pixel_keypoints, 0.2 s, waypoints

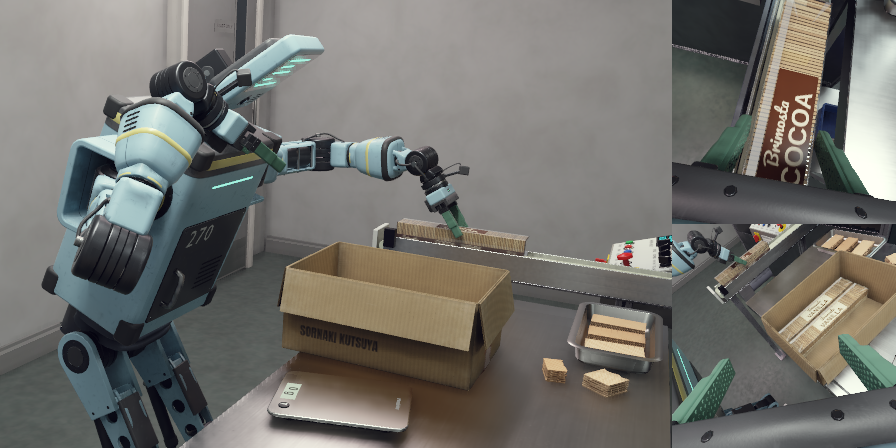R -135 -124 1429, 59 48 65, 56 34 -76, 110. L 327 15 2078, 49 87 -3, -37 18 -91, 67. Camera 575, 6 -97 -22

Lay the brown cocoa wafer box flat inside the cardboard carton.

R379339500 L601456500621520500627511500
